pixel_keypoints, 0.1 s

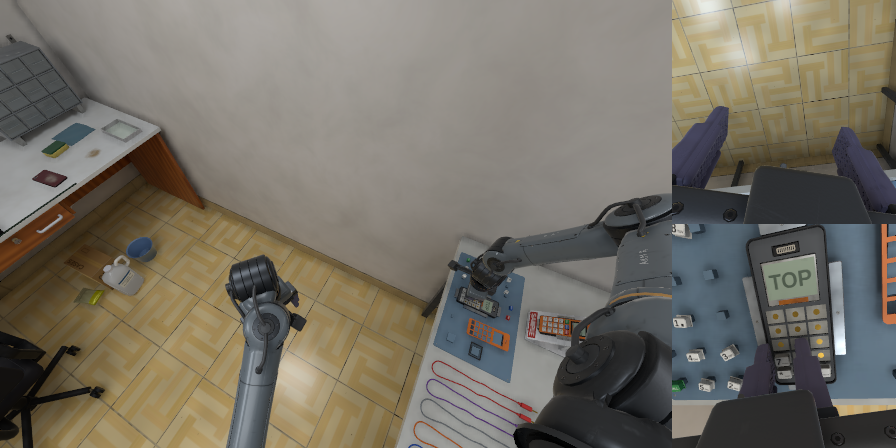R 455 231 936, 18 49 86, -44 82 -37, 20. L -141 215 651, 0 58 82, 74 -55 39, 94. Base. Camera 1729, 0 -58 -82

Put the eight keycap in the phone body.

R644582493637589496633609492 L429607500 B500500500
